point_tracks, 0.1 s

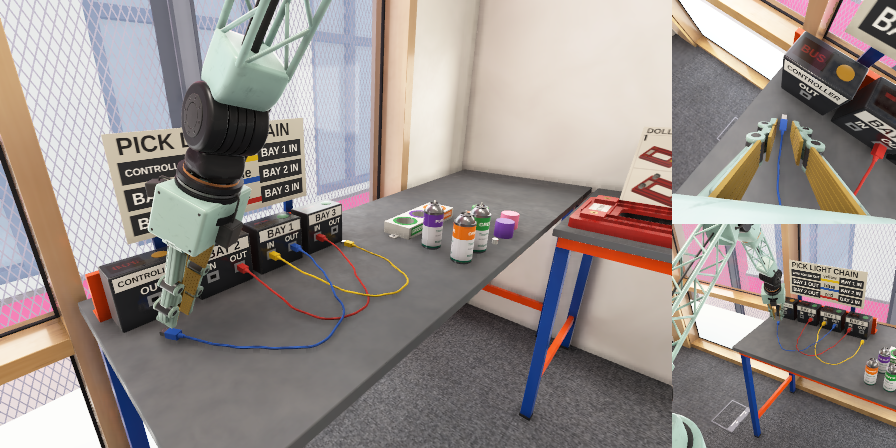R -272 141 608, -38 81 44, 29 -35 89, 28. Camera 410, -2 -94 -35
0: (190.5, 250.9, 0.555)
1: (166.3, 313.4, 0.586)
2: (185.6, 297.9, 0.629)

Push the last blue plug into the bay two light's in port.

0: (190.7, 261.7, 0.564)
1: (166.1, 322.5, 0.595)
2: (185.0, 306.6, 0.637)
